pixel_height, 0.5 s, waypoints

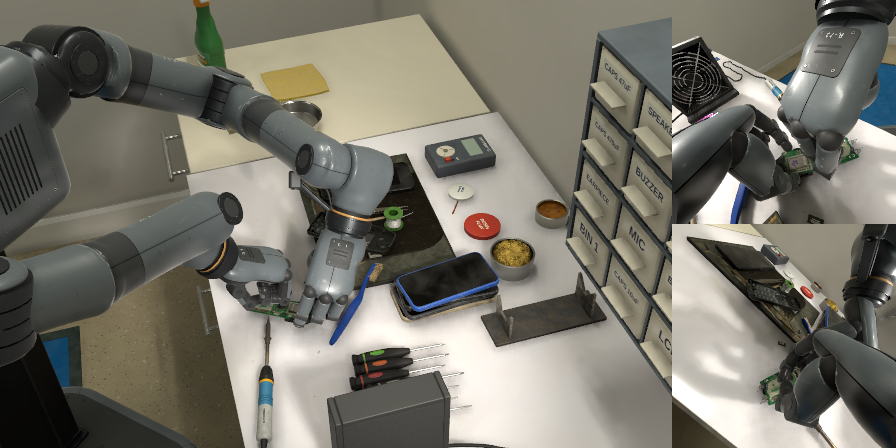R -161 933 898, 0 100 0, 93 0 36, 0, tips 17 39 107, 24 50 109, 6 44 68, -13 41 60. L -98 931 878, -32 94 9, 11 -6 99, 17, tips 16 -22 123, 25 -67 125, 6 -44 72, -13 -40 64. Camera 947, -4 66 75, 100 6 0

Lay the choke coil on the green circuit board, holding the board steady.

R267307003500500500501t501503499i500497498m500500500r500500500 L307309014500500500485t501492499i499507498m500500496r500499497
